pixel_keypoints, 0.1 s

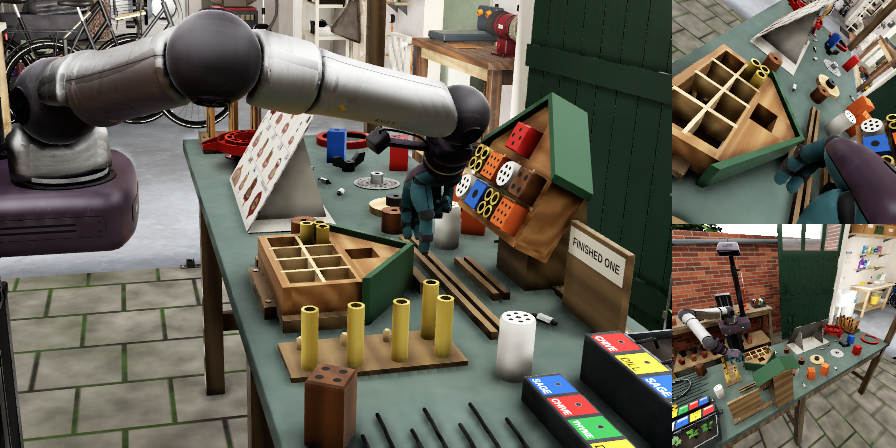R 122 20 1259, -2 95 32, -16 -32 93, 49, tips 15 15 125, 24 79 126, 7 79 126, -10 40 66, -21 39 59. Base. Camera 561, 2 -95 -31

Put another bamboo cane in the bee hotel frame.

R599416480602549477588524482t500500500m500501500r500500500l500500500 B500500500
